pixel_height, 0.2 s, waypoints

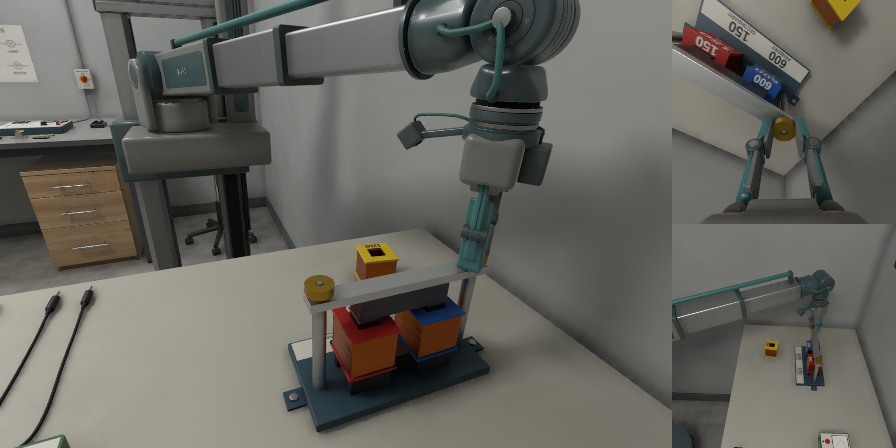R 164 196 353, 0 100 0, 54 0 84, 27. Camera 349, 1 42 91, 100 -2 0

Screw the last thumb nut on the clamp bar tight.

R474250153500500500512
